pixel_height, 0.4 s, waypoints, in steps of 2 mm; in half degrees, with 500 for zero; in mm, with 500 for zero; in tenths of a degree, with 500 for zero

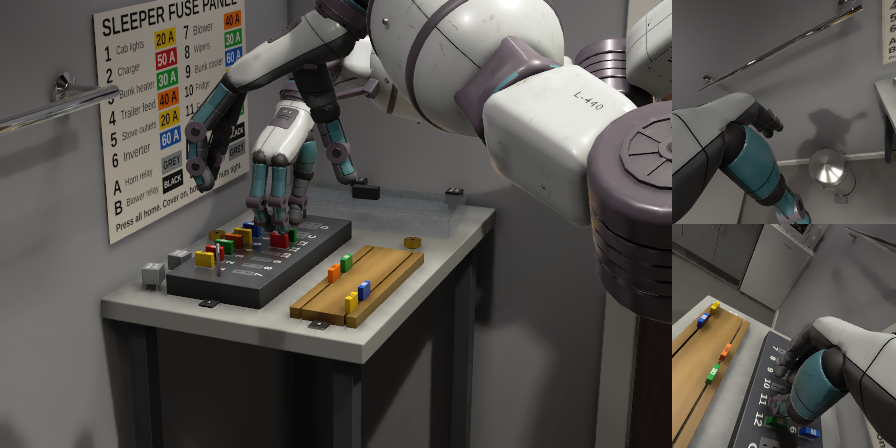R -78 505 1562, -3 100 -3, -52 -4 -85, 26, tips 21 32 153, 33 78 154, 9 79 154. L -63 308 1113, 0 100 0, 100 0 1, 119, tips 21 13 152, 30 -130 154, 6 -130 154. Base. Camera 1408, 0 31 95, 100 1 0

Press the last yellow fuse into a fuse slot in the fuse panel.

R306222457500554499497t500504500i500501500m500500500 L275169550 B500500500
